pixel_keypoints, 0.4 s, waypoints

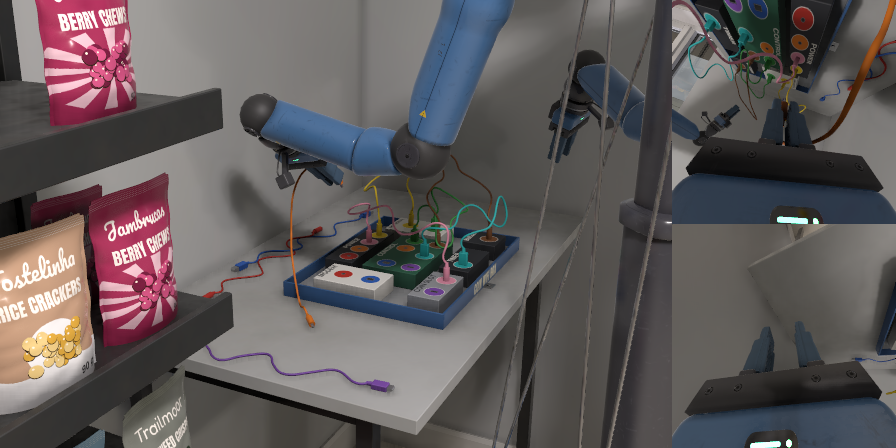R 510 -164 1964, -10 75 66, -66 45 -61, 32. L -6 -93 1694, 58 46 67, -77 3 64, 10. Base. Camera 1468, -1 -95 -33

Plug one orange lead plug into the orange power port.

R735327500 L480392539512452524517454526 B500500500
